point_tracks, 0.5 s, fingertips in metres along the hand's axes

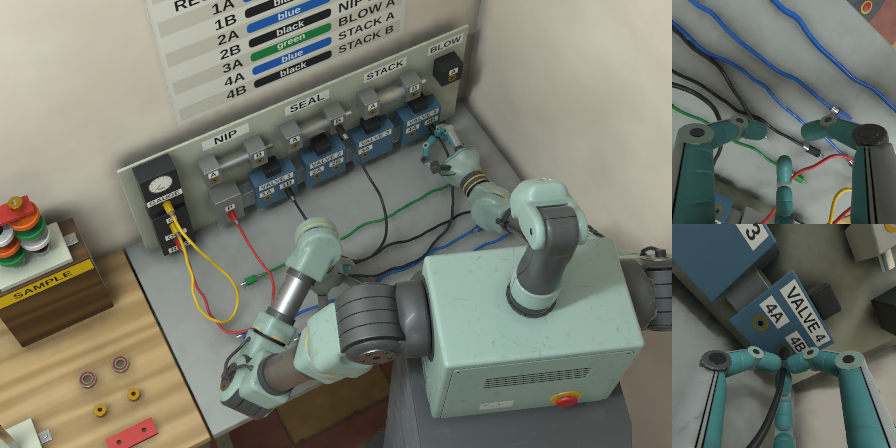R 223 -204 2083, -46 -73 51, 79 -60 -14, 8, tips 0 -12 131, 9 5 130, -11 6 131. L -27 131 1883, 2 40 92, 6 91 -40, 41, tips 0 29 132, 25 -14 133, -25 -14 133. Base. Camera 1761, -1 -51 -86
0: (462.9, 169.3, 2.022)
1: (429.5, 135.7, 2.085)
2: (439.3, 128.2, 2.081)
3 thumb: (0.000, -0.012, 0.131)
4 index: (0.009, 0.005, 0.130)
5 middle: (-0.011, 0.006, 0.131)
10: (319.7, 266.0, 1.774)
11: (322.6, 301.5, 1.871)
12: (321.1, 273.1, 1.896)
13 thumb: (0.000, 0.029, 0.132)
14 index: (0.025, -0.014, 0.133)
15 middle: (-0.025, -0.014, 0.133)
base: (0.000, 0.000, 0.000)

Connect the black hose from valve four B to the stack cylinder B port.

0: (463.0, 169.8, 2.021)
1: (423.4, 140.8, 2.086)
2: (445.6, 124.0, 2.077)
3 thumb: (0.000, -0.029, 0.132)
4 index: (0.025, 0.015, 0.132)
5 middle: (-0.025, 0.015, 0.132)
10: (319.3, 266.4, 1.773)
11: (322.2, 301.9, 1.870)
12: (320.7, 273.5, 1.895)
13 thumb: (0.000, 0.029, 0.133)
15 middle: (-0.025, -0.014, 0.132)
base: (-0.001, 0.000, -0.001)
